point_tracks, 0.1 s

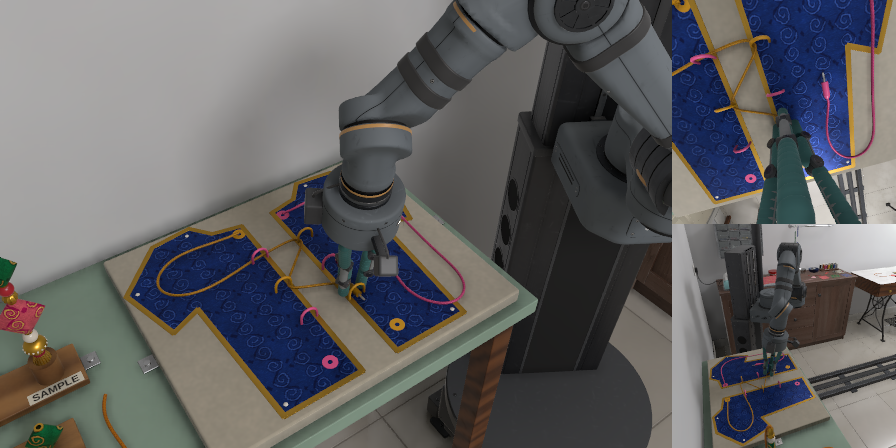R 20 80 950, -8 61 79, 49 -66 56, 18. Base. Camera 715, -2 -74 -67
0: (357.3, 227.8, 0.855)
1: (342.1, 288.1, 0.939)
2: (354.9, 269.0, 0.961)
base: (0.000, 0.000, 0.000)

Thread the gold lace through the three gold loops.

0: (355.7, 221.4, 0.853)
1: (341.4, 283.9, 0.935)
2: (354.6, 265.3, 0.957)
